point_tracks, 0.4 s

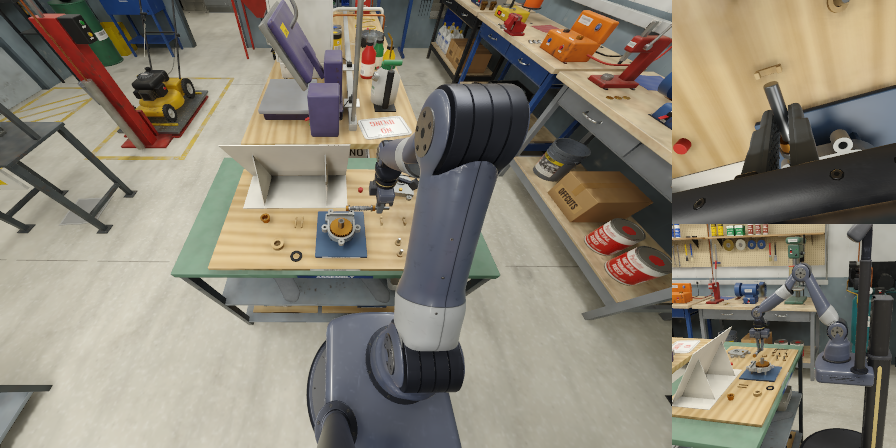R 150 -55 775, 1 58 81, -1 81 -58, 11. Base. Head 0 54. Camera 714, 0 -58 -81
0: (384.3, 181.6, 0.677)
1: (377.9, 203.6, 0.784)
2: (378.8, 210.5, 0.766)
base: (0.000, 0.000, 0.000)
head: (0.002, 0.948)

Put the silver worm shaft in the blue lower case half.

0: (361.9, 187.4, 0.689)
1: (358.4, 209.4, 0.792)
2: (358.7, 213.9, 0.781)
